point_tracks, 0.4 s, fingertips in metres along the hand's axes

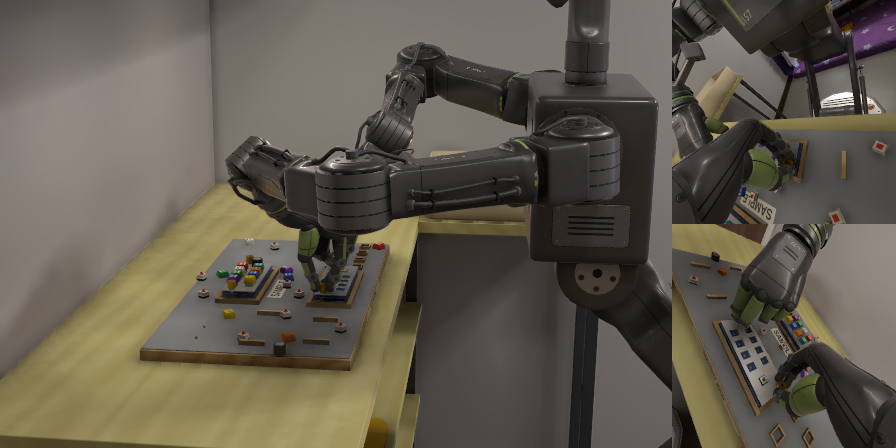R 1 55 1852, 2 97 25, -92 11 -38, 5, tips 16 38 123, 23 59 124, 6 58 124, -10 43 56, -22 42 51. L -22 90 1719, 0 96 26, -86 14 -49, 5, tips 16 -37 125, 24 -56 126, 7 -57 125, -10 -42 56, -22 -41 51. Base. Camera 581, 0 -97 -26
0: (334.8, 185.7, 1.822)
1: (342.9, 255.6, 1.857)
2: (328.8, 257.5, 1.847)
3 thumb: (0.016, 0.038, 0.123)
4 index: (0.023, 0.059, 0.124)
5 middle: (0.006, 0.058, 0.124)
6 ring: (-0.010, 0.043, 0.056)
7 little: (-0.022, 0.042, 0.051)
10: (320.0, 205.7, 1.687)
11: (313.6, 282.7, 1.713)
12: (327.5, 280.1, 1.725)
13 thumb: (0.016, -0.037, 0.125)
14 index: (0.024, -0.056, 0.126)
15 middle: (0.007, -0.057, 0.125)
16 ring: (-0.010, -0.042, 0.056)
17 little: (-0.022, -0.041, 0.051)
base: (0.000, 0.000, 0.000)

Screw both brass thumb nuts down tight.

0: (334.1, 186.0, 1.821)
1: (341.0, 257.2, 1.850)
2: (329.2, 256.6, 1.854)
3 thumb: (0.017, 0.046, 0.120)
4 index: (0.023, 0.056, 0.123)
5 middle: (0.006, 0.055, 0.123)
6 ring: (-0.010, 0.042, 0.056)
7 little: (-0.021, 0.041, 0.052)
10: (320.3, 205.6, 1.689)
11: (314.2, 281.4, 1.720)
12: (327.2, 281.6, 1.719)
13 thumb: (0.015, -0.049, 0.120)
14 index: (0.022, -0.051, 0.124)
15 middle: (0.007, -0.051, 0.123)
17 little: (-0.021, -0.041, 0.052)
